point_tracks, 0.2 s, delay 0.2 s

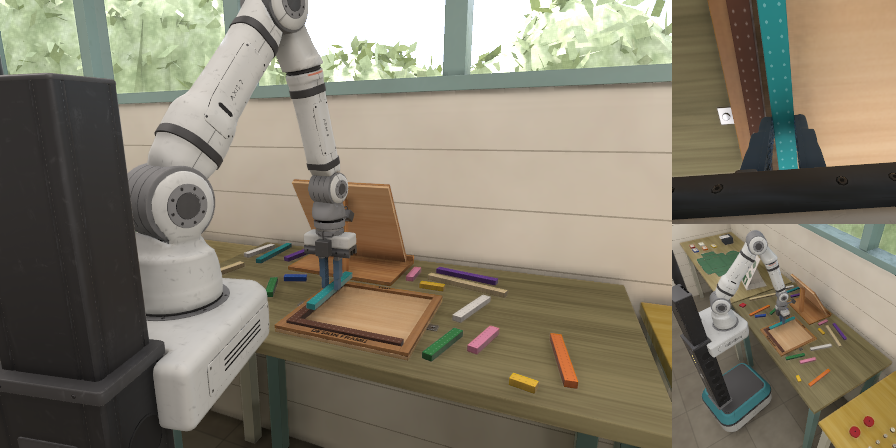R -11 137 1031, 3 97 24, 91 7 -41, 20. Base. Camera 440, -2 -97 -24
0: (328.8, 232.3, 1.003)
1: (322.7, 281.3, 1.040)
2: (338.2, 283.5, 1.023)
base: (0.000, 0.000, 0.000)

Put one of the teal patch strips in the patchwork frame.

0: (327.2, 232.7, 1.004)
1: (324.6, 282.2, 1.037)
2: (332.5, 283.4, 1.028)
